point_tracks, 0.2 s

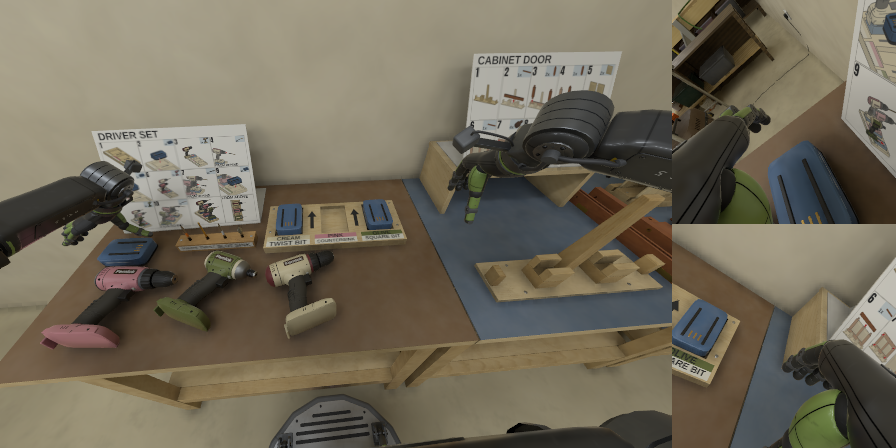R 268 -51 489, -1 71 71, 8 -71 70, 92, tips 15 -7 125, 21 100 126, 4 101 126, -13 101 121, -27 98 105. L -583 38 619, -4 69 72, 100 -1 6, 96, tips 15 37 106, 21 -130 107, 4 -130 108, -12 -131 104, -30 -123 86. Base. Camera 542, 0 -70 -71
0: (487.7, 146.1, 0.404)
1: (469.4, 217.4, 0.450)
2: (453.3, 183.8, 0.528)
3: (0.015, -0.007, 0.125)
4: (0.021, 0.100, 0.126)
5: (0.004, 0.101, 0.126)
6: (-0.013, 0.101, 0.121)
7: (-0.027, 0.098, 0.105)
10: (85.3, 203.4, 0.532)
11: (141.0, 236.7, 0.622)
12: (95.4, 237.3, 0.615)
13: (0.015, 0.037, 0.106)
14: (0.021, -0.130, 0.107)
15: (0.004, -0.130, 0.108)
16: (-0.012, -0.131, 0.104)
17: (-0.030, -0.123, 0.086)
base: (0.000, 0.000, 0.000)

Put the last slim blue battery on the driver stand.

0: (487.9, 146.0, 0.404)
1: (469.5, 217.4, 0.449)
2: (453.4, 183.8, 0.528)
6: (-0.013, 0.102, 0.121)
7: (-0.028, 0.100, 0.105)
10: (88.4, 209.7, 0.544)
11: (142.6, 241.6, 0.634)
12: (97.8, 242.4, 0.626)
13: (0.015, 0.036, 0.107)
15: (0.004, -0.130, 0.109)
17: (-0.031, -0.125, 0.083)
